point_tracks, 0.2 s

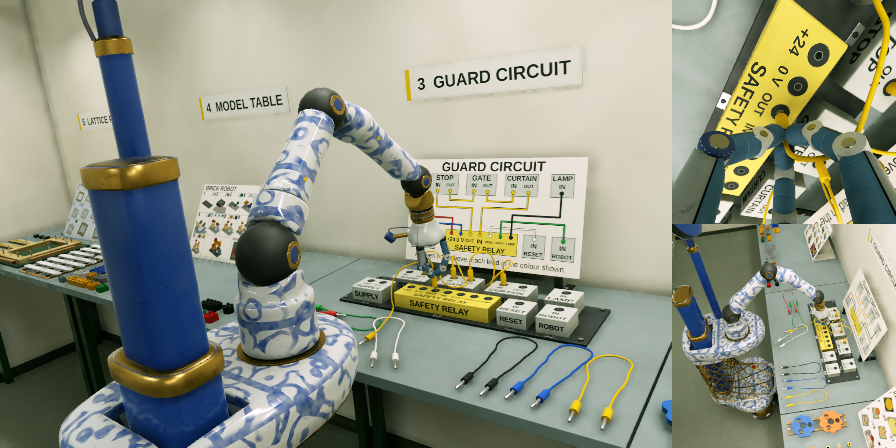R 247 123 1420, 22 91 36, 58 -42 70, 2, tips 0 -8 144, 7 5 144, -8 5 145. Base. Camera 1322, -12 -96 -24
0: (424.0, 228.7, 1.377)
1: (429.8, 273.2, 1.412)
2: (433.7, 269.1, 1.428)
3: (0.000, -0.008, 0.144)
4: (0.007, 0.005, 0.144)
5: (-0.008, 0.005, 0.145)
base: (0.000, 0.000, 0.000)

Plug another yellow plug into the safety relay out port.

0: (424.4, 235.1, 1.381)
1: (430.1, 279.3, 1.416)
2: (433.6, 275.6, 1.430)
3: (0.000, -0.003, 0.142)
4: (-0.001, 0.000, 0.140)
5: (0.001, 0.000, 0.140)
